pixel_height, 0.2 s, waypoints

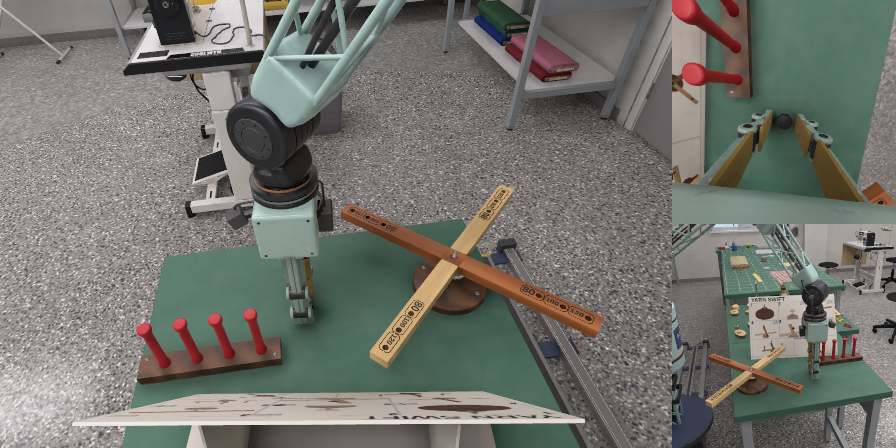R -88 594 458, -1 100 -1, -2 0 100, 47. Camera 623, -4 68 73, 100 5 0

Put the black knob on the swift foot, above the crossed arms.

R302298029501500500473
